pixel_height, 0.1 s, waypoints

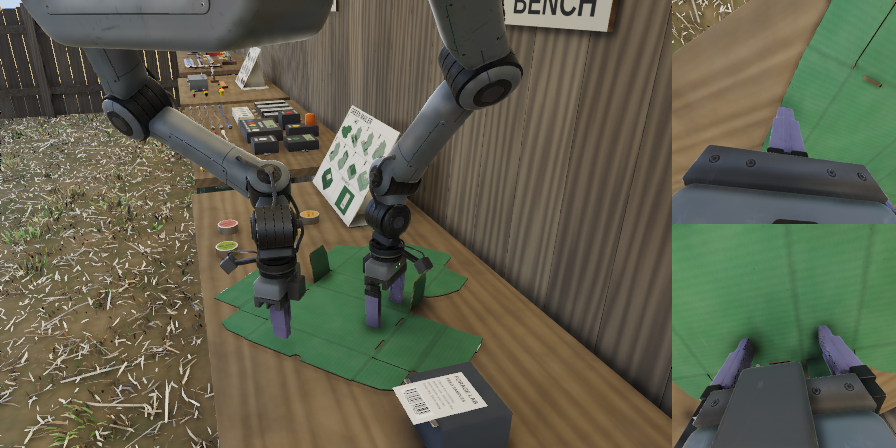R 92 596 919, 0 100 0, 52 0 85, 94. L -109 559 796, 0 100 0, 33 0 94, 0. Base. Camera 611, -1 40 92, 100 2 0

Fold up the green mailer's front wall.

R384311006500501500500 L279334045500508500500 B500500500
